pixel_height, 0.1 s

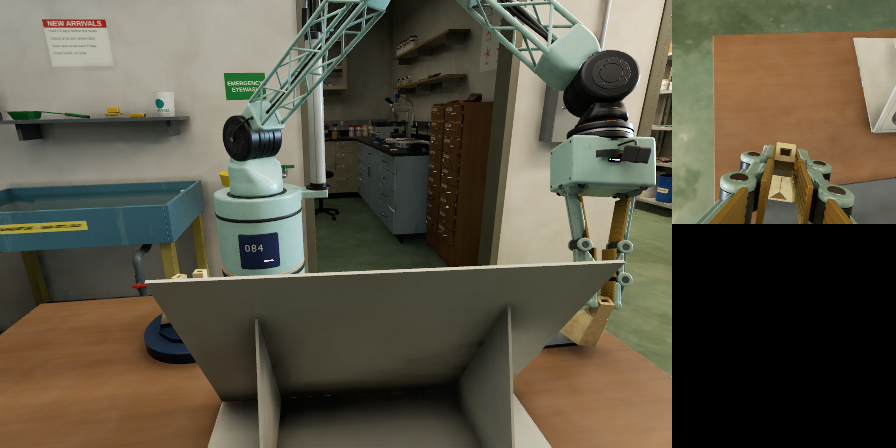R 407 281 522, -9 92 -39, -99 -4 13, 19. Camera 399, -1 29 96, 100 2 0

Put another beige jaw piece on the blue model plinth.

R597287126500500500489
